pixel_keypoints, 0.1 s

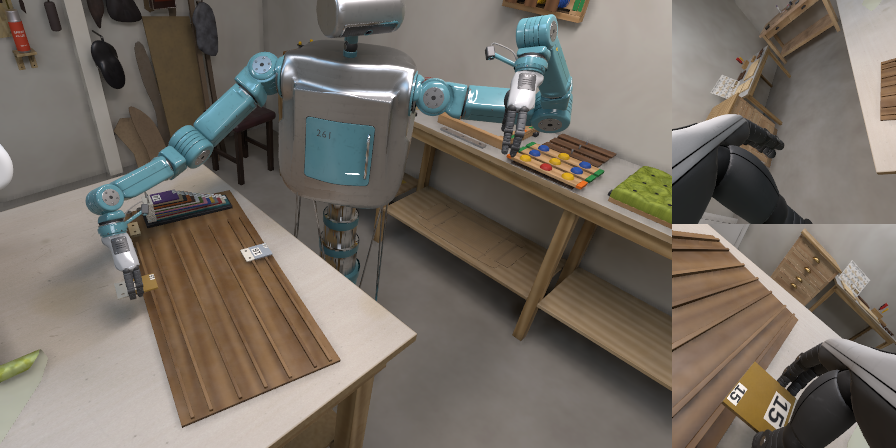R -504 152 1167, -6 81 59, 48 54 -69, 52, tips 15 12 124, 21 79 125, 4 80 125. L 372 -188 1015, -6 80 59, 23 -57 79, 96, tips 15 12 123, 21 -106 124, 4 -106 125. Base. Camera 937, 5 -81 -59

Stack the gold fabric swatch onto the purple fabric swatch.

R292517520299563515303584524t502527495i500482497m500490498 L685290501 B500500500
